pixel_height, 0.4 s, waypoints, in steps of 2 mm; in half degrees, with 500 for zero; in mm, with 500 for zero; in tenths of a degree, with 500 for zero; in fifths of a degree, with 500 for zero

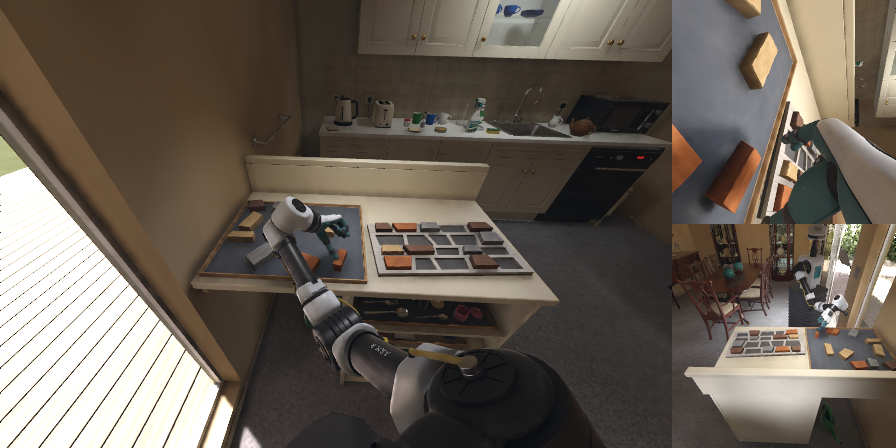R 25 494 533, 58 79 -19, 30 1 96, 95, tips 15 -8 124, 24 102 126, 7 101 125, -10 40 66, -22 39 59. Base. Head -38 36. Camera 1463, 1 61 79, 100 -2 0

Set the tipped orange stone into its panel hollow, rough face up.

R338256456501497499501t500499500i500500500m500500500r500500500l500500499 B500500500 E501500
